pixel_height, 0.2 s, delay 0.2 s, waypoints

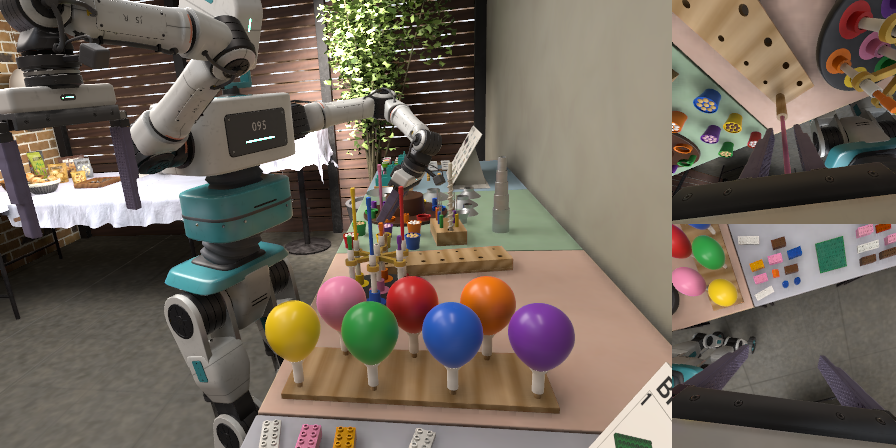R -352 140 611, 0 100 0, -56 0 -83, 128. L 114 388 1324, -45 85 28, -53 -1 -85, 36. Base. Camera 550, -2 29 96, 100 8 0

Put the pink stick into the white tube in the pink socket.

R086212410 L381222142500499500464 B499500500
